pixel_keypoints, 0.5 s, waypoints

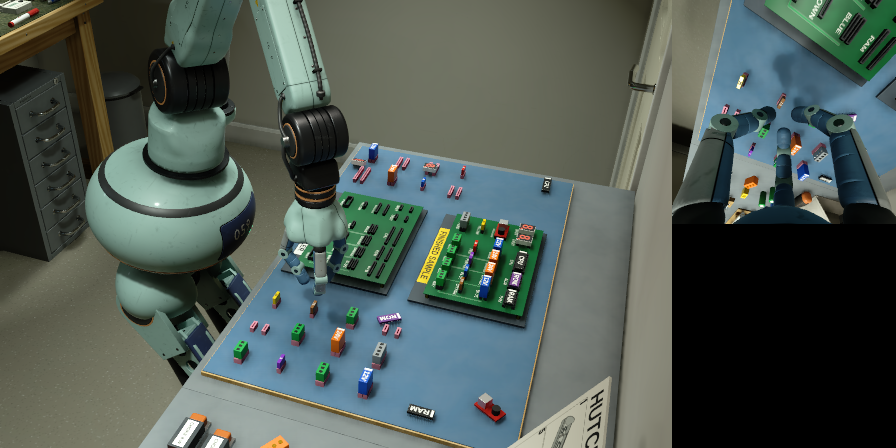R -31 86 1191, -1 82 57, 94 20 -28, 22, tips 0 -19 146, 16 9 146, -16 9 146. Base. Camera 1684, 1 -83 -56

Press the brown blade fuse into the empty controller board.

R478508514465596513493606512t500500500i500500500m500500500 B500500500
